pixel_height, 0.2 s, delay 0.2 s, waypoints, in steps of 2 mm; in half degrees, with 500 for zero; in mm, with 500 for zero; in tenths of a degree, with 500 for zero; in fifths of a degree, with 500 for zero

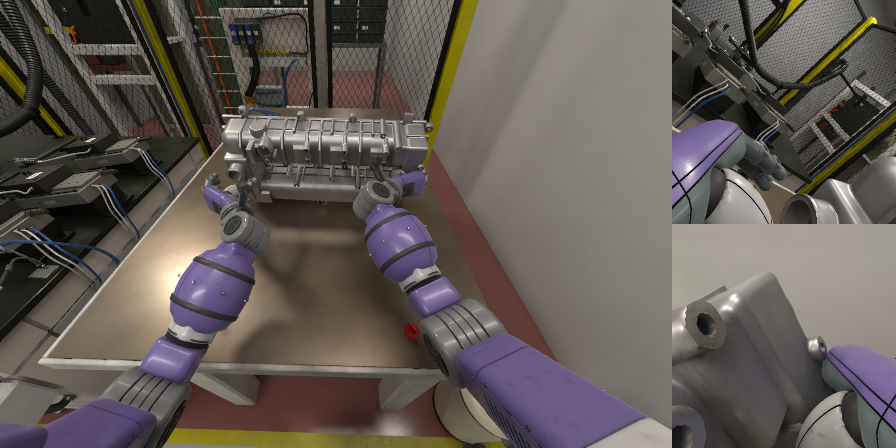R 192 351 570, 4 27 96, 100 0 -5, 33, tips 16 30 123, 22 77 125, 5 78 126, -12 78 122. L -265 338 505, 7 14 99, 100 1 -7, 87, tips 15 4 124, 21 -98 126, 4 -97 126, -13 -98 122. Base. Head 3 45. Camera 1395, 0 70 71, 100 0 0

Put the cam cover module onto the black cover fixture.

R402170522498501501485t502538482i498471492m500484496r500492499 L236176527500500500499t500500500i500500499m500500499r500500500 B500500500 E500502
